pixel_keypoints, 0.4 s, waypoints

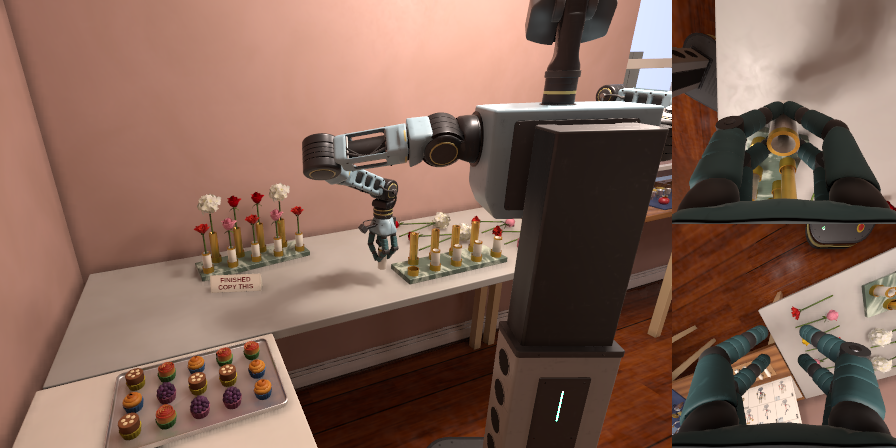R 874 -198 1324, 3 94 35, -100 2 4, 32, tips 19 -24 131, 19 24 131, -19 24 131, -19 -24 131. L 147 102 1266, 2 94 35, -57 -28 77, 0, tips 19 6 130, 19 -7 130, -19 -6 130, -19 6 130. Base. Camera 1442, -3 -94 -35

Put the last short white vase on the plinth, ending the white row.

R767356500t500501500i500500500m500500500r500500500 L577486514574536513578540513t500495498i500510495m500510495r500489494 B500500500
